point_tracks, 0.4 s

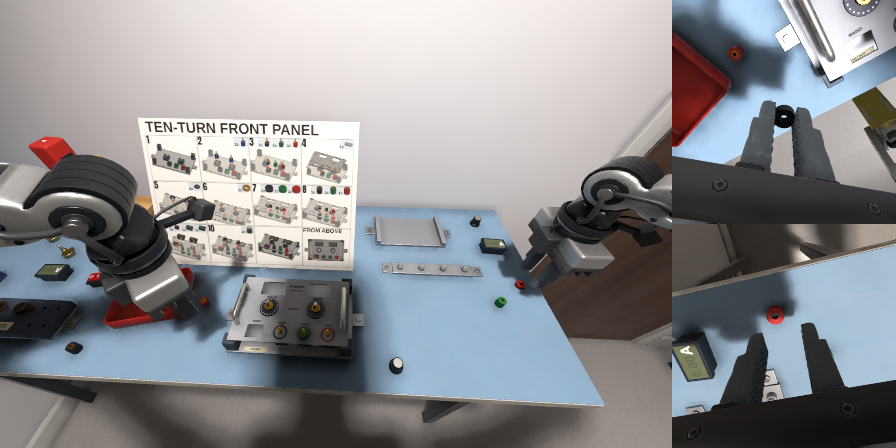R 375 94 486, 0 70 71, -4 71 -70, 30. L -225 121 382, -1 69 72, 67 54 -51, 16. Base. Head 0 46. Camera 472, 0 -70 -72
0: (574.7, 228.9, 0.400)
1: (526.1, 261.5, 0.503)
2: (539.5, 283.8, 0.468)
10: (141.4, 255.9, 0.296)
11: (188.9, 312.9, 0.373)
12: (179.9, 296.0, 0.391)
base: (0.000, 0.000, 0.000)
head: (0.002, 0.798)

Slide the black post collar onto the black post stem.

0: (568.5, 232.1, 0.416)
1: (522.7, 262.8, 0.519)
2: (535.0, 284.5, 0.484)
10: (232.8, 260.2, 0.300)
11: (258.7, 311.8, 0.382)
12: (252.0, 302.5, 0.392)
